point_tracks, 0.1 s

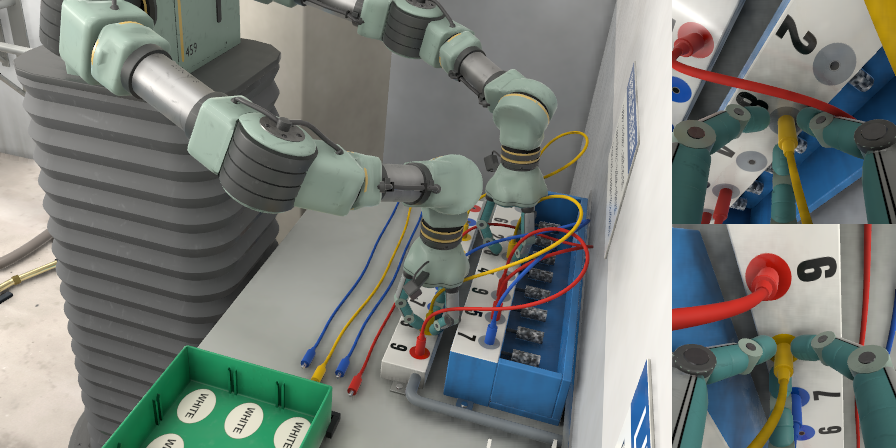R 143 149 1074, -4 86 52, -51 -46 73, 15, tips 0 -15 145, 13 7 145, -16 6 144. L 290 38 1165, 3 88 47, 70 -35 62, 25, tips 0 20 147, 18 -10 147, -17 -11 147. Base. Camera 730, 4 -85 -52
0: (437.0, 255.2, 1.012)
1: (435.1, 326.9, 1.061)
2: (421.1, 313.9, 1.087)
3: (0.000, -0.015, 0.145)
4: (0.013, 0.007, 0.145)
5: (-0.016, 0.006, 0.144)
10: (516.5, 179.9, 1.108)
11: (516.8, 240.6, 1.178)
12: (502.2, 250.6, 1.151)
13: (0.000, 0.020, 0.147)
14: (0.018, -0.010, 0.147)
15: (-0.017, -0.011, 0.147)
base: (0.000, 0.000, 0.000)

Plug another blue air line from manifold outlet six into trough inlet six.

0: (438.4, 242.1, 1.001)
1: (436.7, 315.4, 1.049)
2: (422.1, 302.0, 1.076)
3: (0.000, -0.016, 0.146)
4: (0.015, 0.008, 0.146)
5: (-0.015, 0.007, 0.145)
10: (518.8, 167.1, 1.097)
11: (519.0, 229.2, 1.167)
12: (504.3, 239.1, 1.140)
14: (0.018, -0.011, 0.147)
15: (-0.017, -0.010, 0.147)
